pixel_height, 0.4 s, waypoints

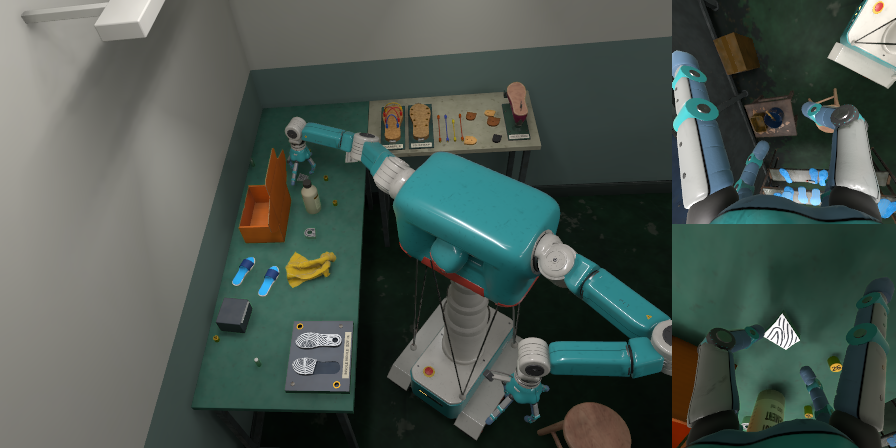R -360 1539 1560, -7 100 -5, 94 5 -33, 60, tips 0 -36 123, 94 0 110, 0 36 123, -96 0 108. L 268 1411 501, -9 98 -17, -49 10 87, 56, tips 0 35 123, 96 0 109, 0 -35 123, -93 0 111. Base. Camera 1598, -11 77 63, 99 14 0

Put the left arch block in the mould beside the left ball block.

R302176018500501499500t500500500i503500497m500500500r500500500 L517405187500500500499i500500501m500500500r496500496 B500500500
